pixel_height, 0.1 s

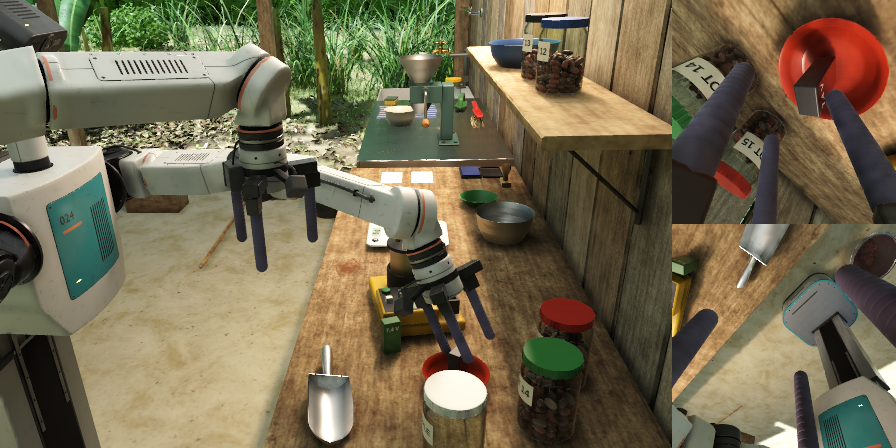R -116 362 779, 0 100 0, -12 0 -99, 116. L 192 570 787, 36 88 -29, -68 47 56, 74. Camera 661, -2 39 92, 100 5 0

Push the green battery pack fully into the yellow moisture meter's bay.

R271243299500500500500 L460333109500505500500
